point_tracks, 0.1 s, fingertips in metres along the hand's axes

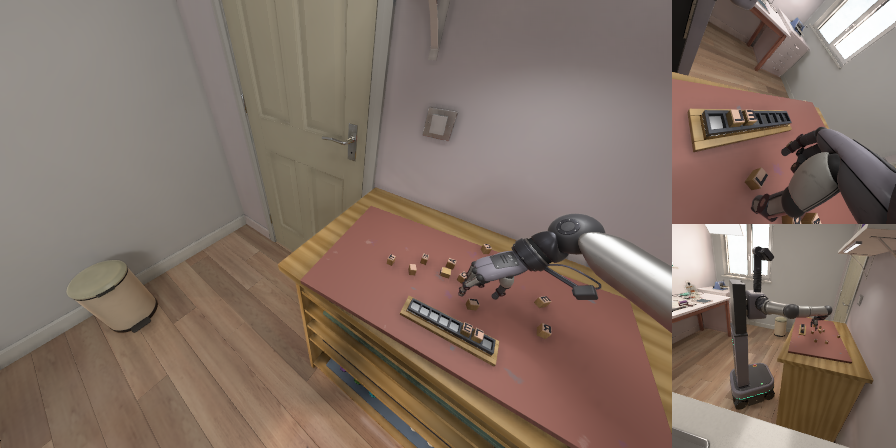R 314 153 517, 0 77 64, -99 -7 8, 39, tips 13 4 104, 13 74 105, 5 37 62, -8 34 55. Base. Head 0 40. Camera 1373, 0 -76 -64
0: (502.7, 255.8, 0.440)
1: (491.9, 294.0, 0.514)
2: (463.8, 291.5, 0.519)
3 thumb: (0.013, 0.004, 0.104)
4 index: (0.013, 0.074, 0.105)
5 middle: (0.005, 0.037, 0.062)
6 ring: (-0.008, 0.034, 0.055)
base: (0.000, 0.000, 0.000)
head: (0.000, 0.699)

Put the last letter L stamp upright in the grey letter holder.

0: (502.1, 256.9, 0.442)
1: (491.2, 295.0, 0.517)
2: (463.7, 292.4, 0.522)
3 thumb: (0.013, 0.006, 0.104)
4 index: (0.013, 0.072, 0.105)
6 ring: (-0.008, 0.034, 0.056)
head: (0.001, 0.700)
